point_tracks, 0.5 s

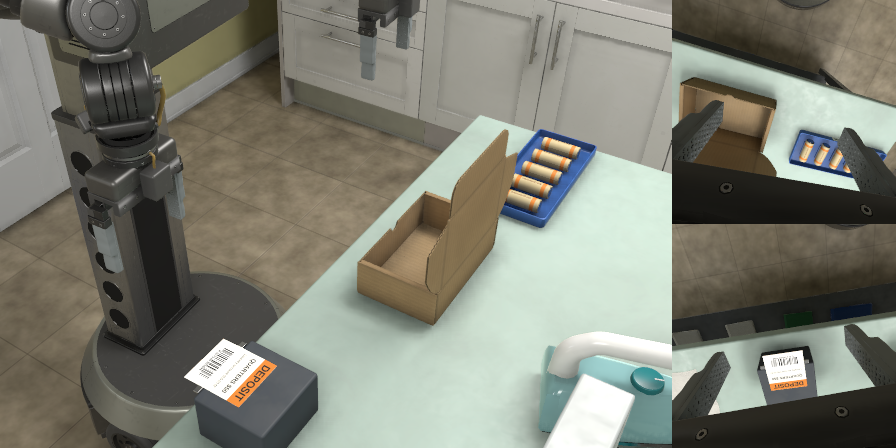R -239 13 994, 0 78 62, 49 -54 68, 110. L 79 -264 1235, 0 78 63, 49 -54 68, 110. Base. Camera 863, 0 -78 -62
0: (129.8, 153.7, 0.919)
1: (109.8, 263.0, 0.949)
2: (177.6, 206.0, 1.038)
10: (388.6, -20.0, 1.160)
11: (403.2, 38.6, 1.279)
12: (365.9, 71.7, 1.191)
base: (0.000, 0.000, 0.000)

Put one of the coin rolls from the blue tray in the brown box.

base: (0.030, -0.001, -0.040)
